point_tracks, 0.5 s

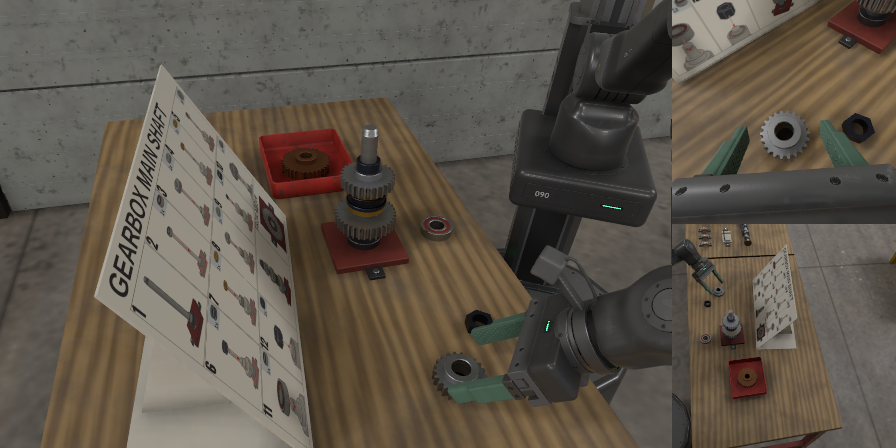R 155 156 612, -64 35 68, 46 -54 71, 79. Base. Camera 537, 2 -79 -61
0: (572.8, 340.4, 0.530)
1: (459.7, 395.0, 0.577)
2: (484.1, 331.5, 0.647)
base: (0.000, 0.000, 0.000)

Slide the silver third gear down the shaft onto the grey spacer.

0: (554.8, 350.2, 0.547)
1: (446.4, 402.8, 0.593)
2: (471.4, 340.0, 0.663)
